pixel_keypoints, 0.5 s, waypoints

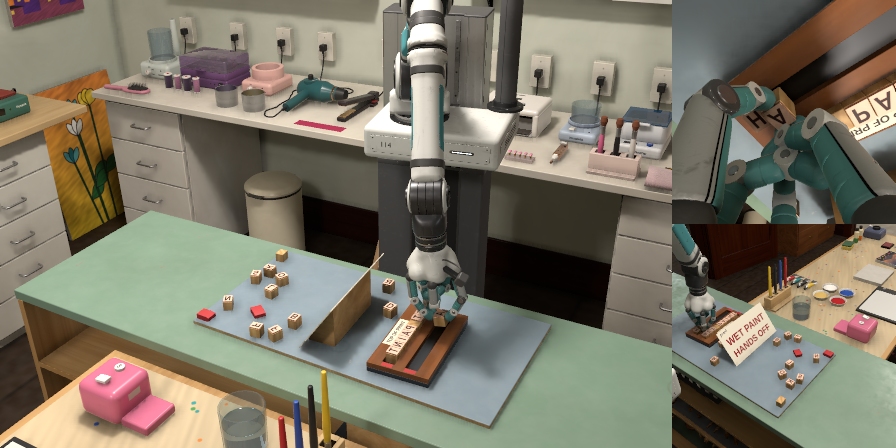R 200 175 1539, 12 90 42, -88 -10 46, 18, tips 0 -26 148, -14 4 119, 7 10 148, -7 11 148, 20 7 91. Base. Camera 927, -4 -89 -46

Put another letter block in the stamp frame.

R607556498606635505596630500t500508497i497501496m497495497r503495497l500500502 B500500500
